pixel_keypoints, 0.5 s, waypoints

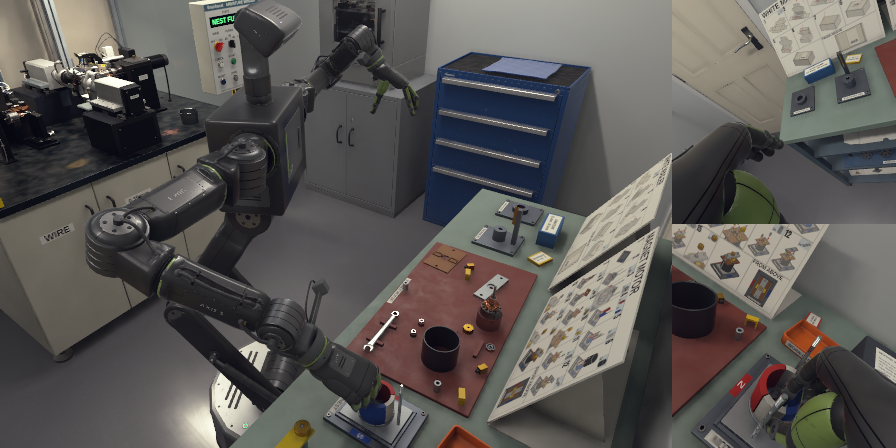R 46 301 851, 16 70 69, 91 17 -38, 3, tips 15 33 125, 16 61 125, 7 42 69, -10 40 61, -21 39 55. L 171 -338 1412, 1 85 53, -99 -7 13, 96, tips 15 12 123, 21 -106 124, 4 -106 125, -13 -107 122, -28 -104 102. Base. Camera 775, -1 -85 -53

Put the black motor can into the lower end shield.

R515678479518728482533735480t500500500i500500500m499501505r500500505l500499504 L558269500t500500500 B500500500
